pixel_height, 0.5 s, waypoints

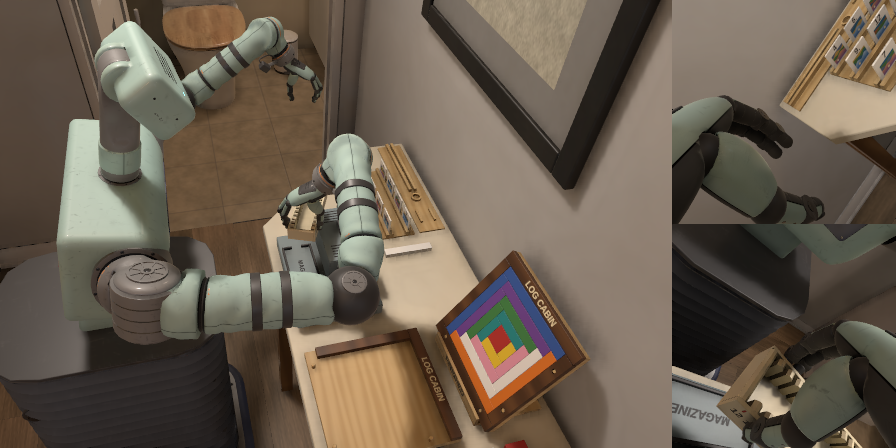R -29 820 820, 7 100 1, -99 7 14, 51, tips 13 9 105, 17 73 105, 3 73 105. L -52 841 1334, 0 100 0, -100 0 0, 48, tips 13 -9 104, 17 -69 105, 3 -69 105. Base. Camera 1013, 3 71 71, 100 -5 0

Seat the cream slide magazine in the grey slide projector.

R307264121497457499485t501541487i500472495m501484497 L302097172500500500499t500500500i500500500m500499500 B500500500
